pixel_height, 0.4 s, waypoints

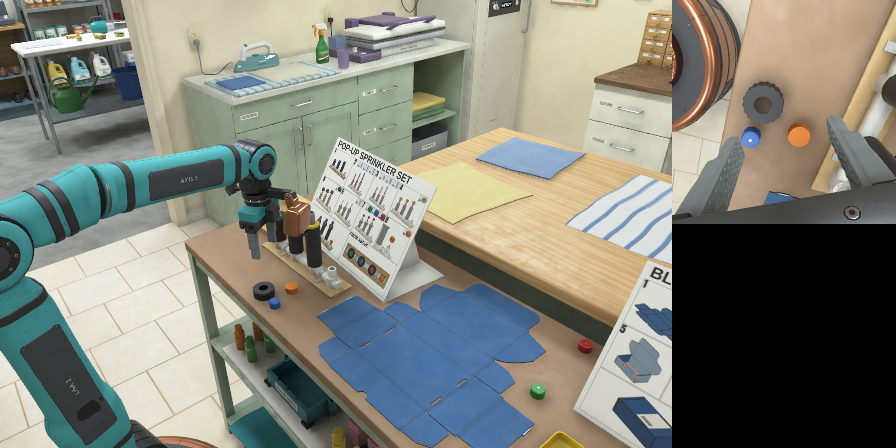R -204 665 1084, 0 100 0, 38 0 93, 70. Base. Camera 793, -2 49 87, 100 4 0

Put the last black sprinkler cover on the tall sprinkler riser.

R260274058500461500500 B500500500
